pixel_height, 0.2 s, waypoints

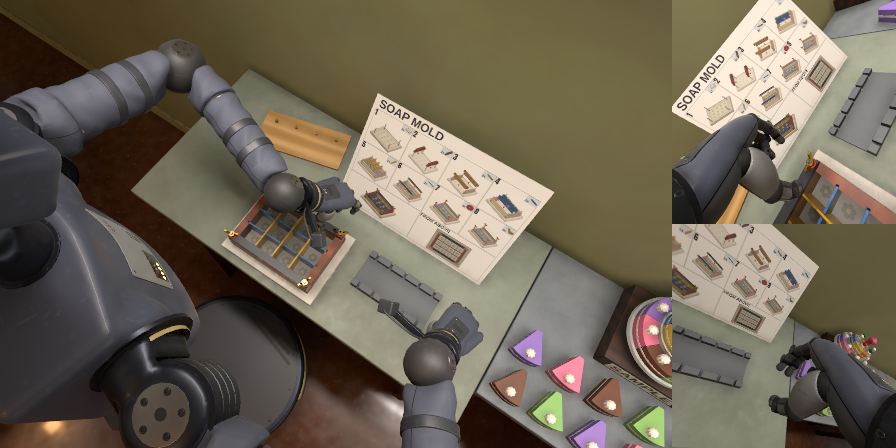R 205 855 131, -1 100 0, 75 1 66, 36, tips 15 21 125, 24 72 126, 6 72 126, -10 40 66, -21 39 59. L 11 910 385, 0 100 0, -89 0 -46, 39, tips 15 -9 124, 15 -84 125, 6 -43 74, -10 -40 66, -21 -39 60. Base. Camera 1054, 1 93 38, 100 -1 0

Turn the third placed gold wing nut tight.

R439328199t500500500i500500500m500500500r500500500l500500499 L320199175500500500500t500500500i500500500m500500500r500500500l500500500 B500500500
